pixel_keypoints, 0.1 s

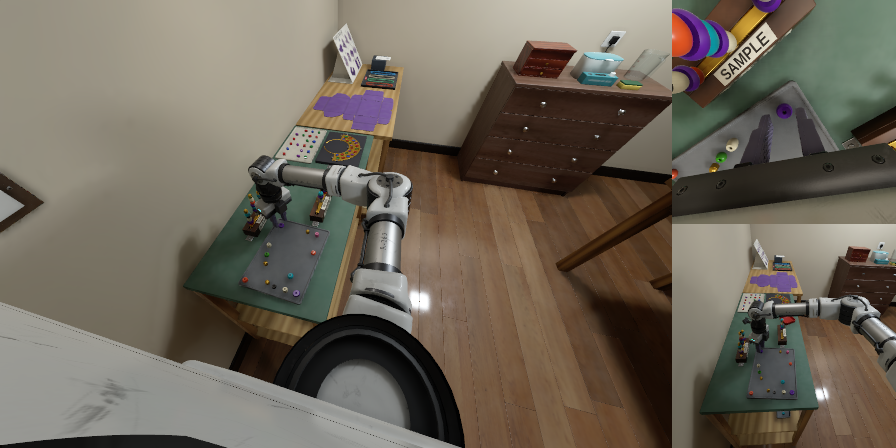R -202 -12 805, 0 62 78, 63 -61 48, 29. Base. Camera 666, 0 -62 -79

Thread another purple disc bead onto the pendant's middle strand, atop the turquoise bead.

R437463517439504515449491514 B500500500
